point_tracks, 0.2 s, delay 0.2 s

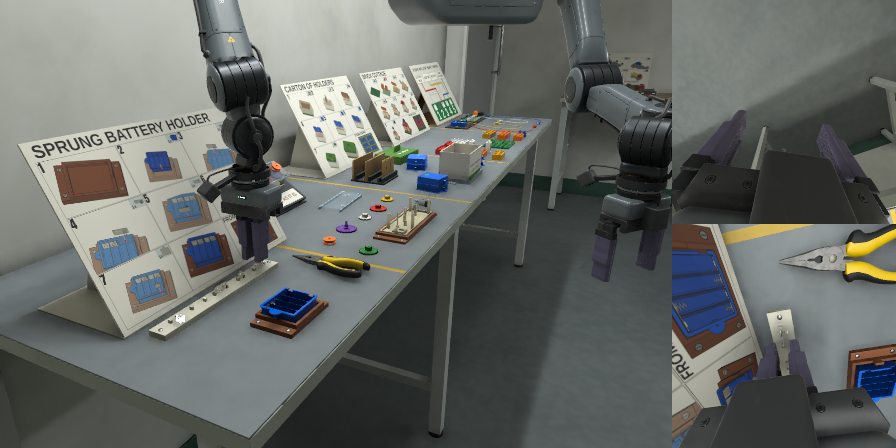R -142 50 913, 1 94 34, 88 15 -44, 16. L 475 70 859, 1 94 34, -92 14 -37, 94. Base. Camera 400, -1 -94 -34
0: (249.6, 185.3, 0.873)
1: (245.6, 249.6, 0.921)
2: (262.3, 253.2, 0.905)
10: (636.9, 195.7, 0.818)
11: (597.9, 271.5, 0.838)
12: (647.3, 259.6, 0.880)
base: (0.000, 0.000, 0.000)

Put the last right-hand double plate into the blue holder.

0: (249.2, 190.8, 0.875)
1: (245.2, 254.6, 0.924)
2: (261.9, 258.4, 0.908)
10: (636.9, 195.7, 0.818)
11: (597.8, 271.5, 0.838)
12: (647.2, 259.6, 0.880)
